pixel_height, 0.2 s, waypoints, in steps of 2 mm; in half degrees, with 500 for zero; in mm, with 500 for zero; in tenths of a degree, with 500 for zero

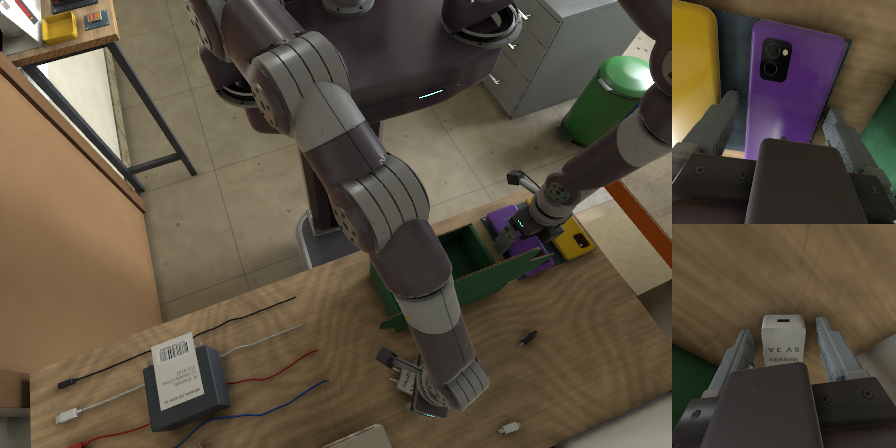R 128 788 52, -7 100 3, -25 1 -97, 68. L 379 786 349, 0 100 -1, -93 0 -36, 94. Base. Camera 1629, -3 90 45, 100 3 0

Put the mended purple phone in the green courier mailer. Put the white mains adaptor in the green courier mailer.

R418385420500500500500 L519238420500500500500 B500500500
